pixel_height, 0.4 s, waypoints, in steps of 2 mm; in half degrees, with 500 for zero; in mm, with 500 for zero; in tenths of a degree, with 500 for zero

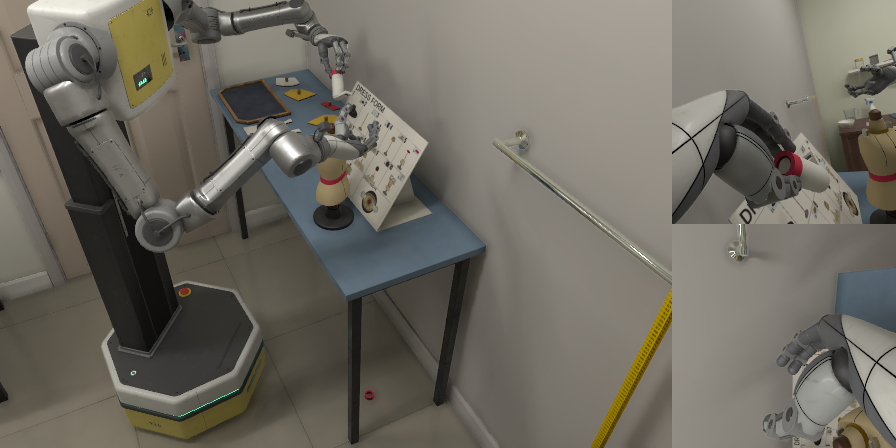R 50 702 1235, 30 -26 92, 74 67 -6, 58, tips 13 14 134, 26 88 136, 7 88 135, -11 43 71. L -11 792 1684, 16 68 -72, -65 62 44, 27, tips 15 -29 134, 26 -70 135, 7 -73 135, -11 -47 60. Base. Camera 1916, -1 64 77, 100 1 0

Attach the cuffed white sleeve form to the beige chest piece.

R362110612504500498501t500500500i500500500m500500500r500500499 L349076588451499498485t502479494i498510497m500512495r500500500 B500500500
